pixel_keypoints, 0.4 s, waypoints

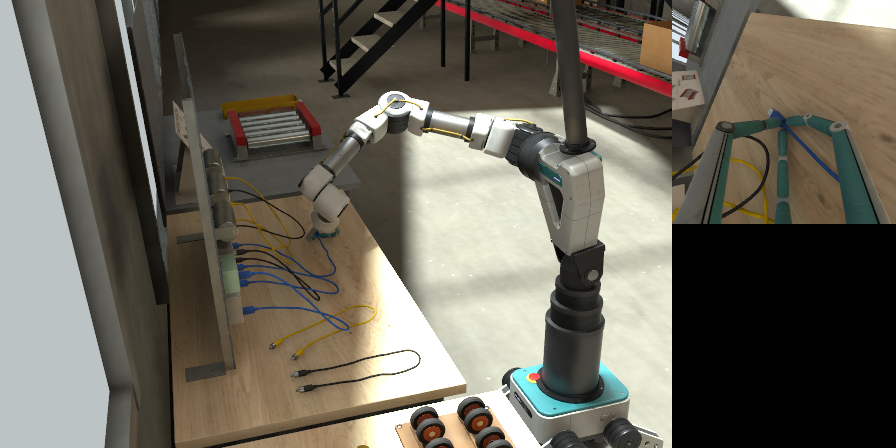R -56 32 2213, -16 31 94, 23 94 -27, 11, tips 0 -12 200, 11 4 199, -11 4 199. Base. Camera 986, -7 -90 -43

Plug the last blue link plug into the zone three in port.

R486498501481512500482521501t500503500i495499501m506499501 B500500500
